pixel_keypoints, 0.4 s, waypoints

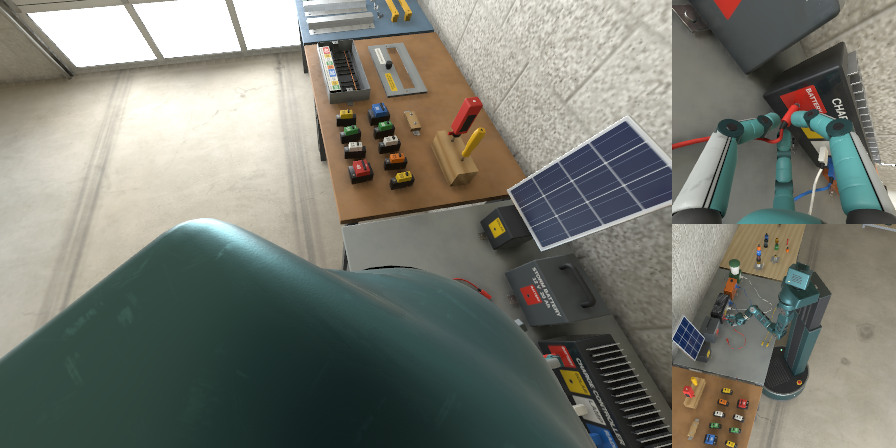R 488 323 592, 88 12 47, 33 56 -76, 15, tips 0 -14 152, 16 9 153, -13 8 152. Base. Head 41 64. Camera 720, 0 -44 -90

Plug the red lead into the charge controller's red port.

R675712500697693495708708506t500505500i501500500m507496500 B500500500
